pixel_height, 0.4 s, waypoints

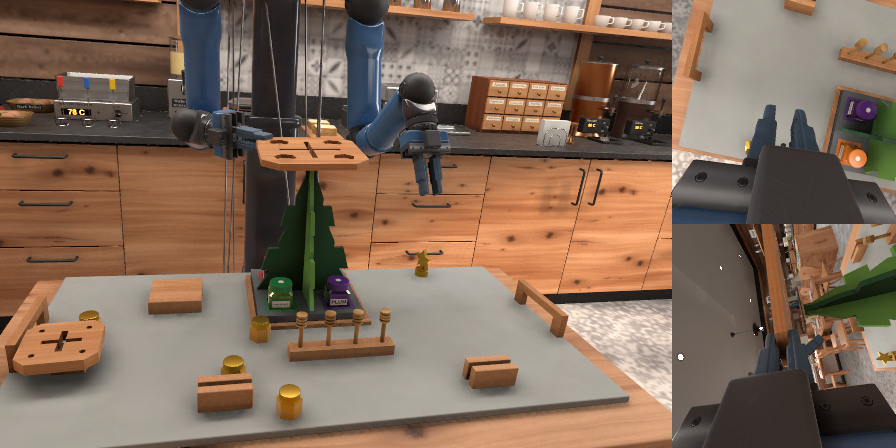R -130 205 1024, 84 0 -55, 3 100 5, 12. L 222 280 1034, 17 85 -50, -96 2 -28, 20. Base. Camera 541, 3 34 94, 100 -8 0

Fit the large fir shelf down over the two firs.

R269149319495499503489 L429188261 B500500500
